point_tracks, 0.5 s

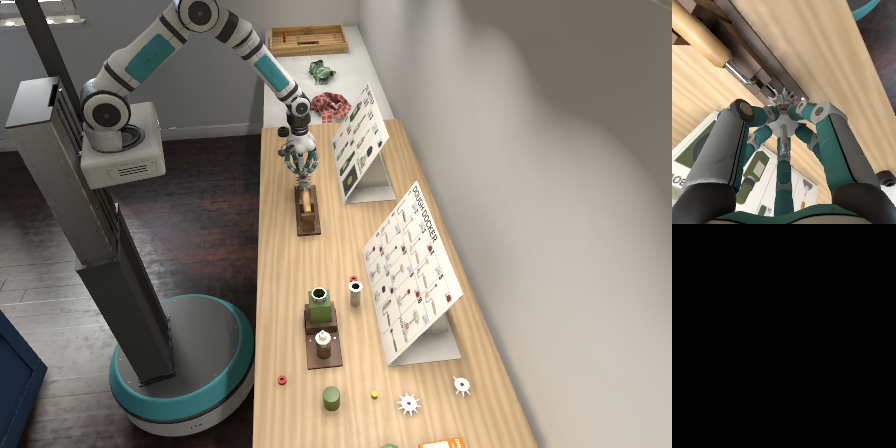R -118 -196 1626, 1 74 67, -2 -67 74, 29, tips 0 -23 146, 22 -7 147, 14 18 147, -13 18 146, -22 -7 147. Base. Camera 1059, -2 -74 -67
0: (299.3, 138.2, 1.546)
1: (301.3, 171.6, 1.608)
2: (301.7, 163.6, 1.644)
3: (0.000, -0.023, 0.146)
4: (0.022, -0.007, 0.147)
5: (0.014, 0.018, 0.147)
6: (-0.013, 0.018, 0.146)
7: (-0.022, -0.007, 0.147)
base: (0.000, 0.000, 0.000)

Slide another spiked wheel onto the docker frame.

0: (299.5, 140.7, 1.552)
1: (301.5, 174.4, 1.612)
2: (302.0, 165.5, 1.652)
3: (0.000, -0.026, 0.146)
4: (0.025, -0.009, 0.147)
5: (0.015, 0.021, 0.146)
6: (-0.015, 0.020, 0.146)
7: (-0.025, -0.009, 0.147)
